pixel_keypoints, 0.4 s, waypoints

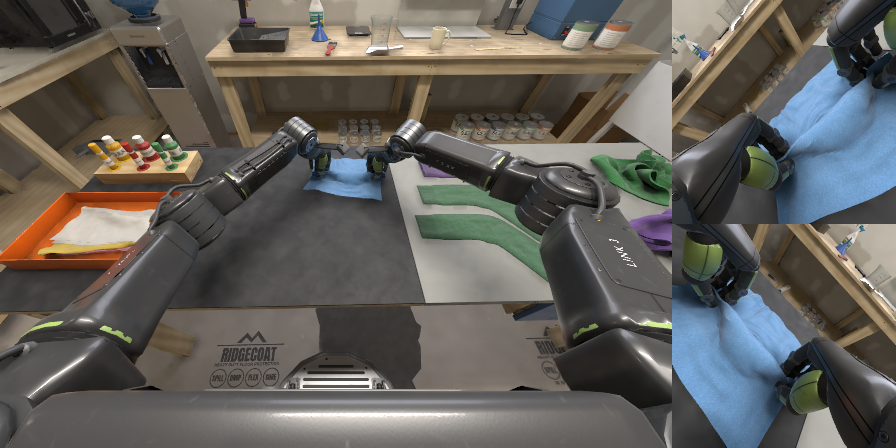R 121 -151 722, -1 61 79, -25 -77 59, 0, tips 16 43 121, 21 56 124, 4 60 123, -13 58 122, -28 60 110. L -41 -166 736, 0 60 80, -27 77 -57, 0, tips 16 -41 122, 21 -56 125, 4 -55 124, -13 -52 122, -28 -54 109. Base. Head 0 52. Camera 495, 0 -61 -79

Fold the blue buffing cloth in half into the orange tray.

R542380498538433494535425502t501506498i499493498m500496500r500496500l501496500 L485374501486425500488420500t500489496i499509497m501505499r500503500l500502500 E500500
